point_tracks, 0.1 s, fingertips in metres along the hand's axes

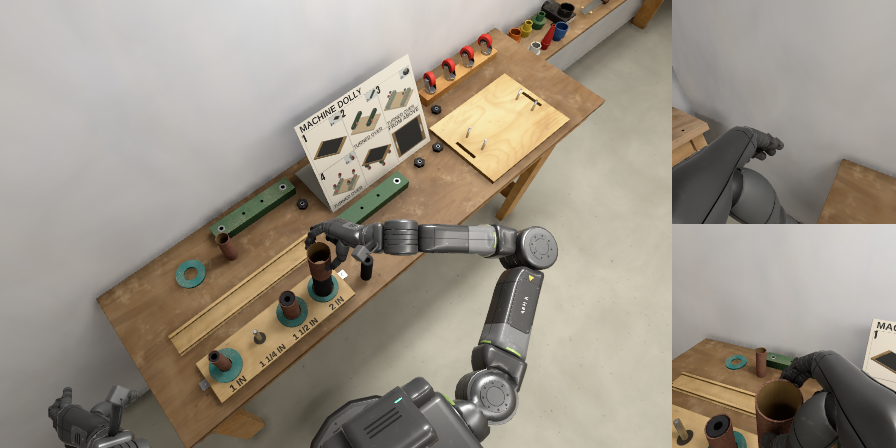R -38 72 1046, -49 61 62, -62 -75 24, 50, tips 15 12 124, 24 77 125, 6 76 125, -10 43 56, -22 42 51. L -446 323 845, -13 -11 99, 99 6 14, 96, tips 15 12 123, 21 -106 124, 4 -106 125, -13 -107 122, -28 -104 102. Base. Camera 1200, -3 -46 -89
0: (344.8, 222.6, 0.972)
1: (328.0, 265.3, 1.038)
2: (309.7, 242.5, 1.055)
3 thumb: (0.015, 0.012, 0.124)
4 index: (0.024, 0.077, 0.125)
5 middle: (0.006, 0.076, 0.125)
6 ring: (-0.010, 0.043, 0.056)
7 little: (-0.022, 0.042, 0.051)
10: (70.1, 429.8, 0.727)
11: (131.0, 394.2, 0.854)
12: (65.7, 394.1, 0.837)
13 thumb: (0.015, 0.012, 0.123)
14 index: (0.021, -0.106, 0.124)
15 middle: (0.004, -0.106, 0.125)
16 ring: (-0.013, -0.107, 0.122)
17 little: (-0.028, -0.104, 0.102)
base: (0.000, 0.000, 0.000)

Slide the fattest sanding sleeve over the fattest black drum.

0: (345.1, 223.3, 0.978)
1: (326.2, 263.5, 1.045)
2: (311.9, 245.7, 1.058)
3 thumb: (0.016, 0.024, 0.123)
4 index: (0.024, 0.072, 0.124)
5 middle: (0.006, 0.072, 0.124)
6 ring: (-0.010, 0.043, 0.055)
7 little: (-0.021, 0.041, 0.051)
10: (70.2, 429.8, 0.727)
11: (131.0, 394.2, 0.854)
12: (65.7, 394.1, 0.837)
